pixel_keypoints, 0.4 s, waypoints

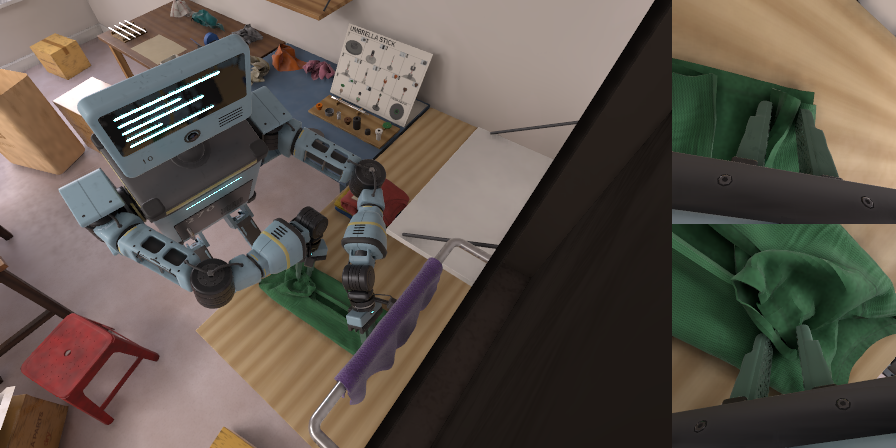R -102 155 1169, -16 77 62, -94 7 -33, 24. L 96 336 1044, 17 94 30, -56 35 -75, 24. Base. Camera 1854, -4 -58 -81

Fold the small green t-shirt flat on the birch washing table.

R462519437473556451454558458 L522596480525661477534646483 B500500500
